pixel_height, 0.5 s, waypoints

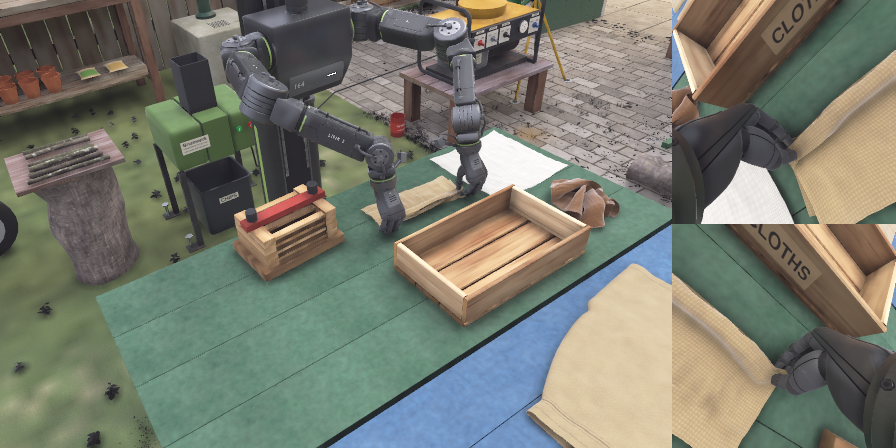R 79 838 1104, -22 91 34, 49 41 -77, 5, tips 13 31 104, 18 48 105, 3 48 105, -10 47 102, -23 49 92. L 287 838 1236, -22 91 34, -49 -41 77, 4, tips 13 -31 105, 17 -48 105, 3 -48 106, -10 -48 102, -24 -49 91. Base. Camera 858, -4 60 80, 100 6 0

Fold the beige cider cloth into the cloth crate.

R388221022499500499515t500492500i500509500m500509500r500510500l501509500 L461188023499500500516t500509500i500491500m500492500r500491500l501490500
